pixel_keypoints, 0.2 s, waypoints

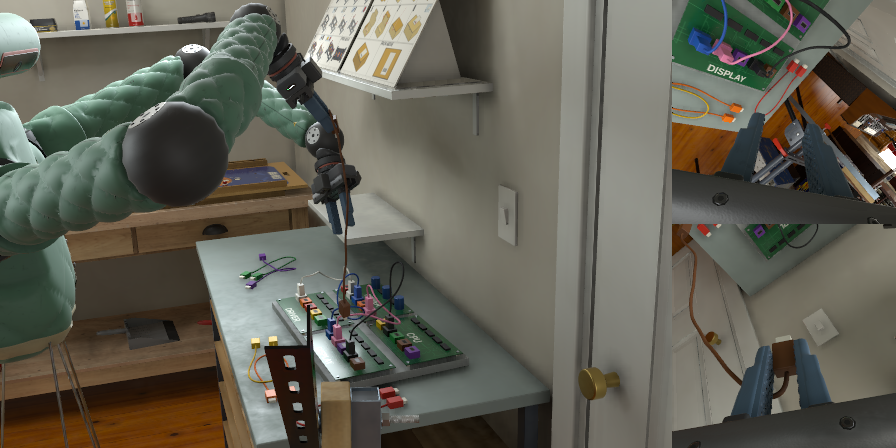R -13 -184 1378, 60 69 41, -2 -50 87, 19. L 15 2 1648, 20 91 -36, 58 -40 -71, 34. Base. Camera 745, -5 -96 -28

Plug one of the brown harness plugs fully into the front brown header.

R447251522488329528488322516 L492425500513491502495506499
